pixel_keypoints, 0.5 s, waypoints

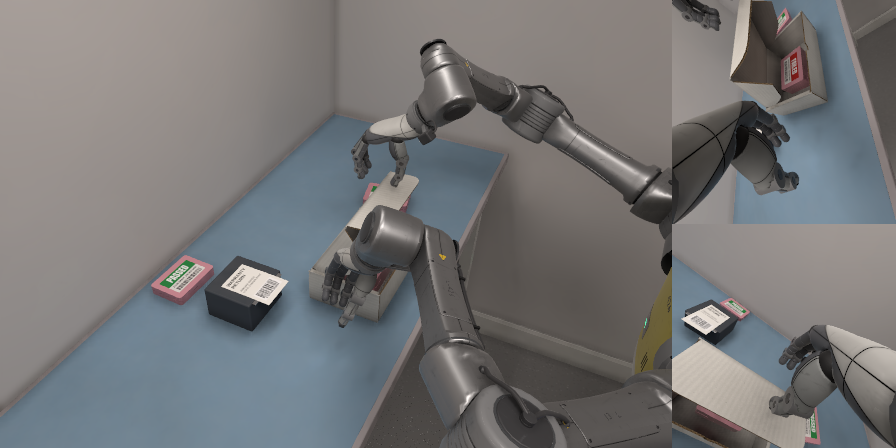R 88 -98 1157, -5 77 64, -89 -33 32, 52, tips 13 18 134, 25 86 135, 7 86 135, -11 87 131. L 12 151 1015, -33 87 37, 14 43 -89, 49, tips 13 -18 134, 24 -83 136, 6 -84 135, -11 -82 131. Base. Camera 884, 0 -79 -61

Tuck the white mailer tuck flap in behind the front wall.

R546397507557481503523463505t499497500i500501500m500499500r500500500 L528554520478630501488620501t500498500i500501500m500502500r500500500 B500500500
